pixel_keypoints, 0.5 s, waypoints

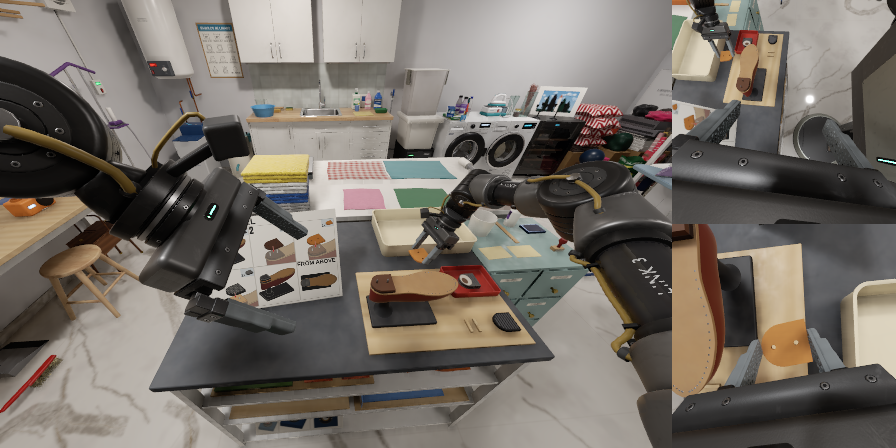R 284 98 747, -41 77 49, -21 -60 77, 60. L -54 54 260, 64 51 57, -1 75 -66, 110. Base. Camera 665, 0 -80 -60

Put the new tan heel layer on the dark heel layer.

R612481370586536398581513397 L347486502 B500500500
